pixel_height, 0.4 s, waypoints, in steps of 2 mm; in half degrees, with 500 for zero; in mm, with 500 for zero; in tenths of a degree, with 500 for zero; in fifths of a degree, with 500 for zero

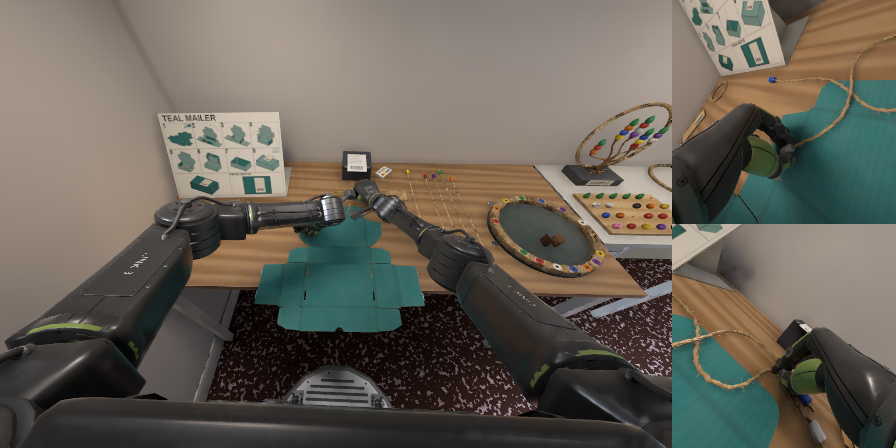R 77 604 638, -20 85 49, -30 -53 79, 0, tips 14 47 123, 24 49 125, 6 53 125, -10 43 56, -22 42 51. L -84 598 463, -1 100 2, 75 2 -66, 10, tips 15 -35 124, 24 -59 126, 6 -60 125, -10 -40 62, -21 -40 56. Base. Head 2 50. Camera 1417, 0 77 64, 100 0 0

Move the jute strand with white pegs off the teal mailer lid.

R355196409500500500500t501506498i498494498m500496498r500500501l500500500 L310230412500500500490t501488496i499506498m500506498r500500496l500500497 B500500500
